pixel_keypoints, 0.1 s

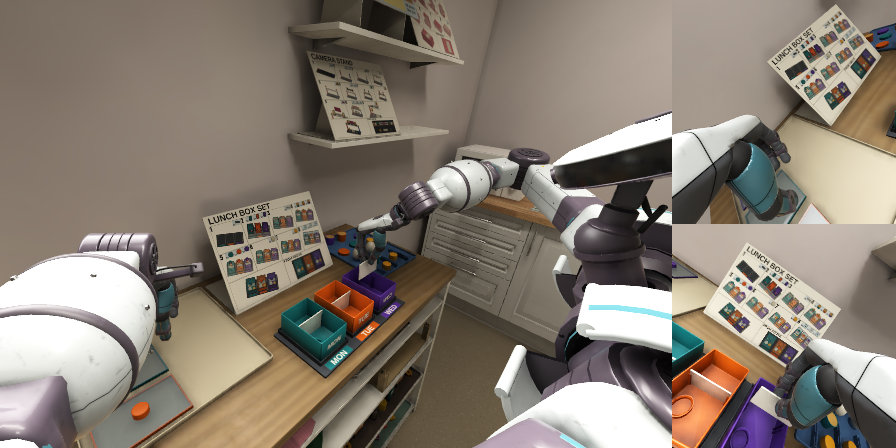R 102 108 948, -8 91 41, -76 -32 57, 0, tips 21 48 152, 34 67 154, 9 66 154. L -360 206 635, -7 91 41, 41 40 -82, 44, tips 22 -26 153, 34 -90 155, 9 -90 154. Base. Camera 628, 7 -91 -41

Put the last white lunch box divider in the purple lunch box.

R536499500534551501529548501t501515495i499494498m499492496 L321572500329661496331628504t500500500i500500499 B500500500
